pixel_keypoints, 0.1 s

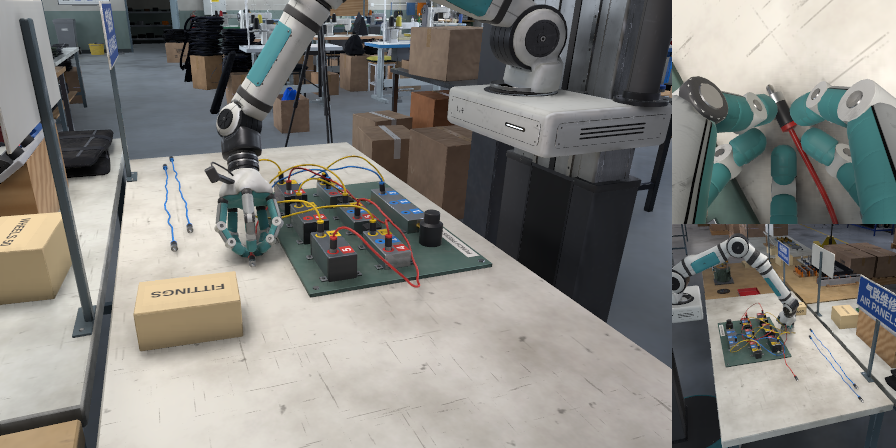R -155 44 961, 14 95 -28, -16 30 94, 24, tips 0 -21 145, 19 -6 144, 12 16 144, -12 16 144, -19 -6 144. Base. Camera 437, 0 -92 -39

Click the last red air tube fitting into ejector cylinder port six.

R409446502415531500415541505t500501502i501500503m501501503r500501503l499500503 B500500500
